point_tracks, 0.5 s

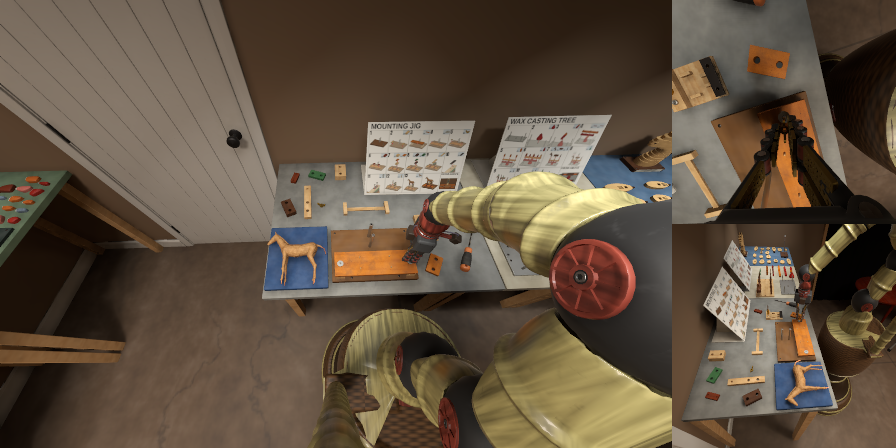R 253 108 768, 0 52 85, -22 83 -51, 12. Base. Head 0 58. Camera 802, 0 -52 -85
0: (420.1, 238.2, 0.666)
1: (409.2, 250.3, 0.776)
2: (408.7, 258.8, 0.760)
base: (0.000, 0.000, 0.000)
head: (-0.003, 1.020)

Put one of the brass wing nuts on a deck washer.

0: (423.2, 239.8, 0.669)
1: (411.9, 252.1, 0.778)
2: (411.5, 259.6, 0.764)
